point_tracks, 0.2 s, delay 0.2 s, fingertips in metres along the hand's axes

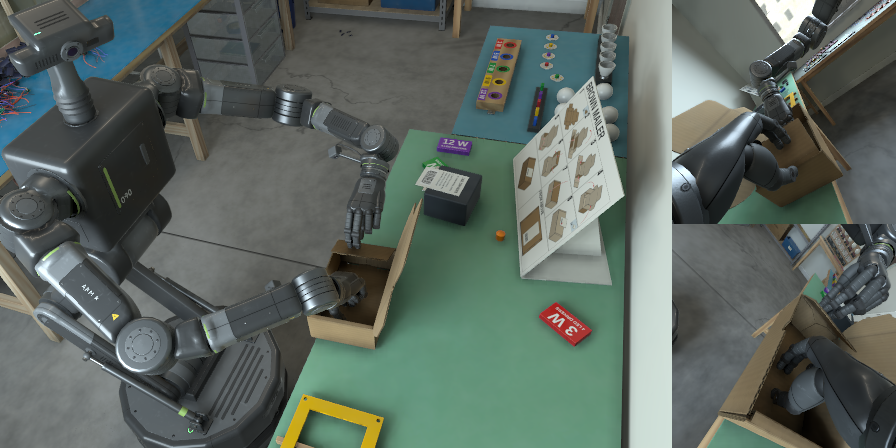R 20 187 1239, 22 71 67, 28 -70 65, 30, tips 15 24 124, 24 69 125, 6 69 126, -10 40 66, -21 40 59. L 48 32 1279, -3 93 37, 30 -34 89, 35, tips 15 -22 125, 24 -72 126, 6 -71 125, -10 -40 66, -22 -39 59. Base. Camera 1825, -9 -70 -70
0: (331.7, 272.9, 1.159)
1: (341.1, 318.2, 1.223)
2: (347.3, 299.9, 1.256)
3 thumb: (0.015, 0.024, 0.124)
4 index: (0.024, 0.069, 0.125)
5 middle: (0.006, 0.069, 0.126)
6 ring: (-0.010, 0.040, 0.066)
7 little: (-0.021, 0.040, 0.059)
10: (358.9, 186.3, 1.235)
11: (359.6, 232.9, 1.304)
12: (353.1, 241.7, 1.255)
13 thumb: (0.015, -0.022, 0.125)
14 index: (0.024, -0.072, 0.126)
15 middle: (0.006, -0.071, 0.125)
16 ring: (-0.010, -0.040, 0.066)
17 little: (-0.022, -0.039, 0.059)
base: (0.000, 0.000, 0.000)

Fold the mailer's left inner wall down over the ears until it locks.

0: (332.2, 276.2, 1.169)
1: (340.5, 323.1, 1.228)
2: (347.6, 302.6, 1.266)
3 thumb: (0.015, 0.024, 0.125)
4 index: (0.025, 0.083, 0.128)
10: (358.0, 193.4, 1.240)
11: (359.4, 237.7, 1.314)
12: (353.0, 247.9, 1.267)
14 index: (0.024, -0.071, 0.125)
16 ring: (-0.010, -0.040, 0.065)
